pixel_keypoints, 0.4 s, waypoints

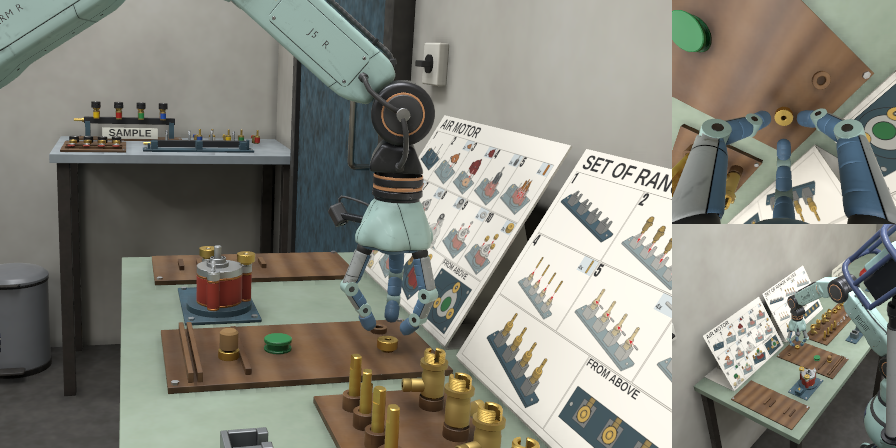R 66 115 979, -5 98 21, 94 -3 34, 36, tips 0 -26 146, 22 13 147, -23 13 147. Base. Camera 364, 4 -98 -22

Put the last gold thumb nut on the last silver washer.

R556528506529671506570665505t500500500i500500500m500500500 B500500500
